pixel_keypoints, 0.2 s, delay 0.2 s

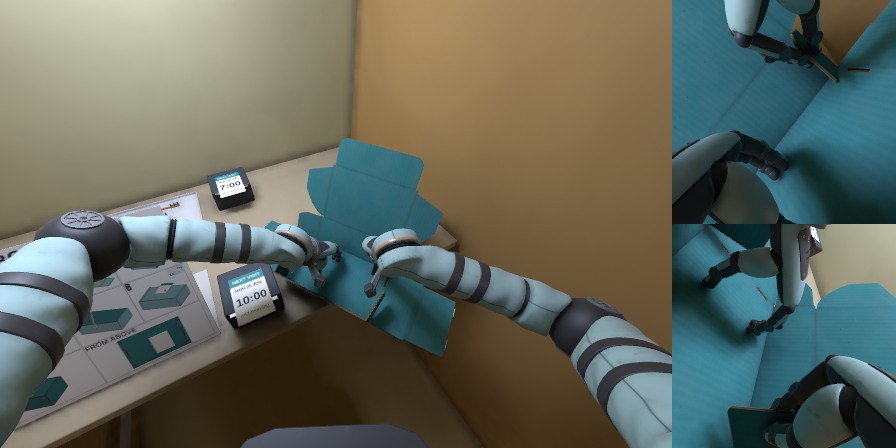R 105 90 635, 33 52 79, -51 -61 61, 0, tips 10 30 104, 18 40 105, 2 41 104. L -22 115 677, 1 69 73, -61 58 -54, 61, tips 15 -4 105, 18 -77 106, 3 -78 105. Base. Head -2 40. Camera 1383, 0 -69 -72

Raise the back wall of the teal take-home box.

R530510532540558516536545525t508519493i498489496m502495498 L488525516481581518498553511t497497500i500501500m499499501 B500500500
